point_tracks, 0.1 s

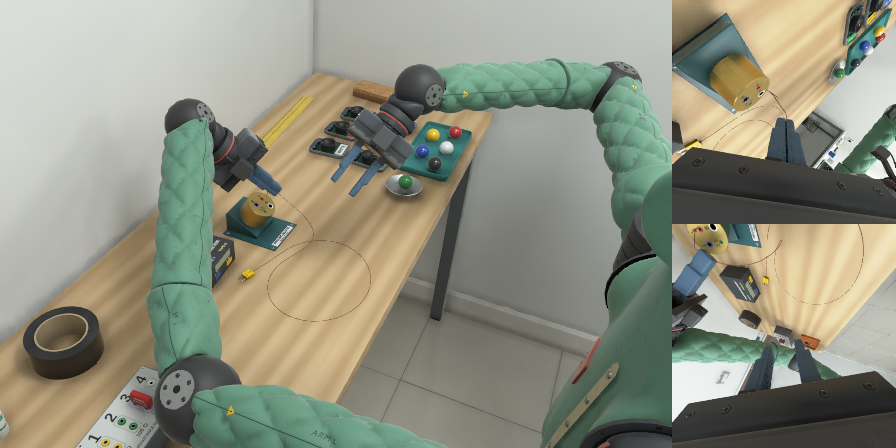R 18 -72 1115, -62 79 -2, 78 62 12, 30. L -122 -71 1241, 64 50 58, 70 -70 -17, 0. Camera 834, 4 -79 -62
0: (387.6, 128.2, 1.118)
1: (334.1, 173.1, 1.112)
2: (356.2, 190.8, 1.118)
10: (226.5, 151.5, 1.172)
11: (275.8, 182.8, 1.239)
12: (268.7, 190.2, 1.243)

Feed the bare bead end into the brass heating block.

0: (387.6, 128.1, 1.118)
1: (334.2, 173.0, 1.113)
2: (356.3, 190.7, 1.118)
10: (226.6, 151.4, 1.172)
11: (276.3, 182.3, 1.239)
12: (268.2, 190.7, 1.243)
